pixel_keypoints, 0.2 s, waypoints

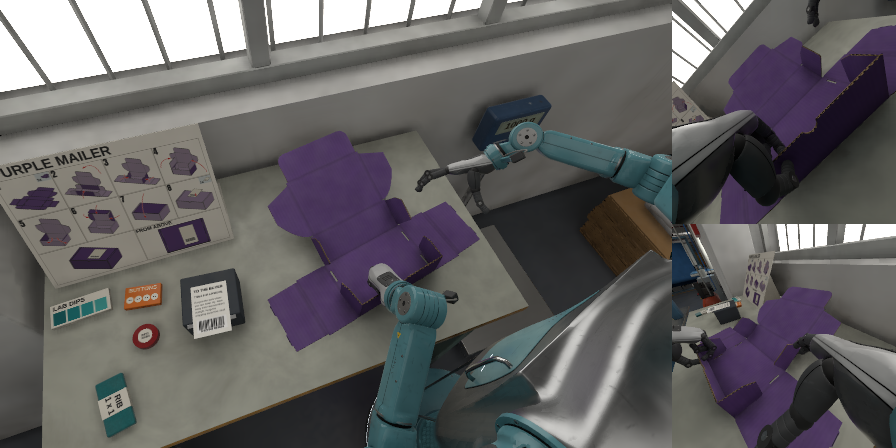R 276 -48 935, -28 93 21, -87 -34 36, 96, tips 15 -36 106, 21 130 107, 4 130 108. L 101 159 882, -5 52 86, 47 77 -44, 0, tips 17 -33 108, 20 -47 106, 7 -45 62. Base. Camera 881, 5 -52 -85

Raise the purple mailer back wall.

R627400522629480505588458514t499500500i500500500m500500500 L550572507544609506540598506t503485489i504515489m500500500 B500500500
